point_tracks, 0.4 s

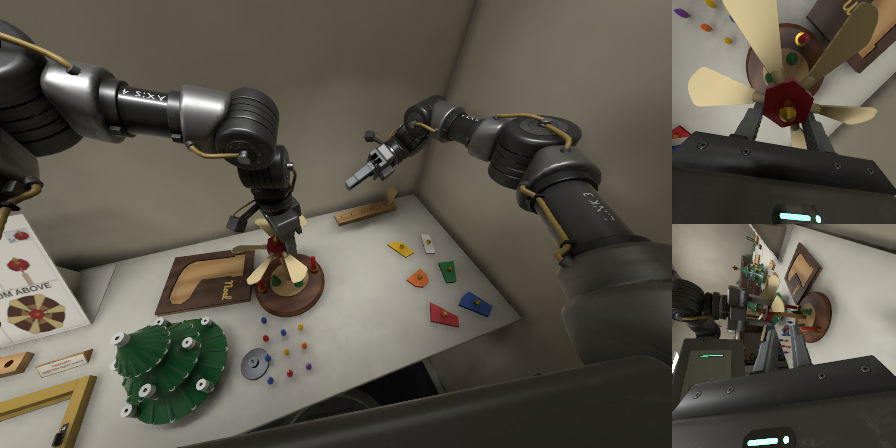R 38 -107 600, -80 60 -5, 3 11 99, 18. L -119 44 534, 0 68 74, -57 -60 56, 51. Base. Camera 607, 0 -68 -74
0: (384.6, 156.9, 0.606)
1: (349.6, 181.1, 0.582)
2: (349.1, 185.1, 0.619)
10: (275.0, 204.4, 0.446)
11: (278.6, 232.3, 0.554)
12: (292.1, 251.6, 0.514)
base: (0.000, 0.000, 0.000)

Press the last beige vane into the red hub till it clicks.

0: (398.5, 139.7, 0.599)
1: (365.0, 171.6, 0.609)
2: (366.7, 173.6, 0.645)
10: (273.4, 202.9, 0.448)
11: (275.0, 234.1, 0.550)
12: (292.8, 246.6, 0.524)
